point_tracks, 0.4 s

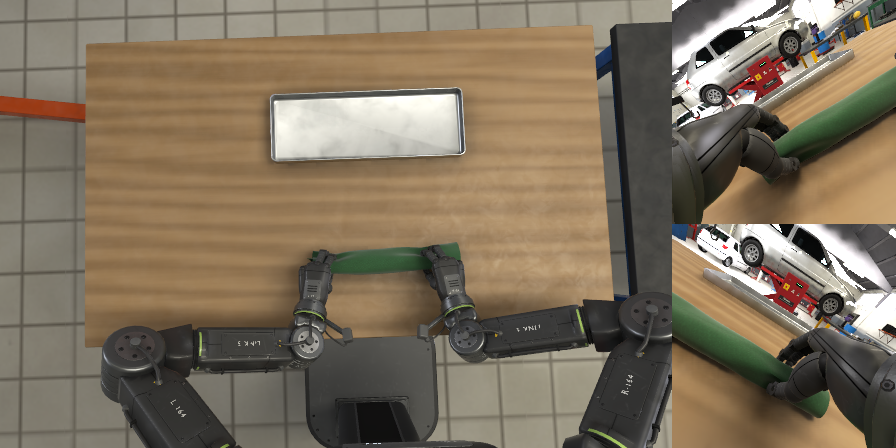R 195 81 1051, -23 -26 94, -3 -96 -27, 25, tips 13 19 105, 21 57 106, 5 56 106, -9 36 47, -18 35 43. L -13 90 1054, 22 -27 94, 3 96 27, 22, tips 12 -22 105, 21 -57 106, 5 -56 105, -9 -36 47, -18 -35 43. Base. Camera 1939, -1 -8 -100
0: (451.8, 281.9, 0.939)
1: (426.1, 270.8, 1.058)
2: (426.6, 251.0, 1.045)
3: (0.013, 0.019, 0.105)
4: (0.021, 0.057, 0.106)
5: (0.005, 0.056, 0.106)
6: (-0.009, 0.036, 0.047)
7: (-0.018, 0.035, 0.043)
10: (314.2, 287.1, 0.941)
11: (329.3, 274.4, 1.059)
12: (328.8, 255.9, 1.048)
13: (0.012, -0.022, 0.105)
14: (0.021, -0.057, 0.106)
15: (0.005, -0.056, 0.105)
16: (-0.009, -0.036, 0.047)
17: (-0.018, -0.035, 0.043)
base: (0.000, 0.000, 0.000)

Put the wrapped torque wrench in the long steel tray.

0: (453.2, 280.6, 0.922)
1: (427.1, 266.1, 1.038)
2: (427.5, 252.8, 1.030)
3: (0.015, 0.043, 0.098)
4: (0.019, 0.043, 0.102)
5: (0.005, 0.045, 0.102)
10: (313.8, 285.4, 0.923)
11: (329.1, 269.4, 1.039)
12: (328.7, 257.3, 1.032)
13: (0.015, -0.048, 0.095)
14: (0.018, -0.041, 0.101)
15: (0.005, -0.043, 0.100)
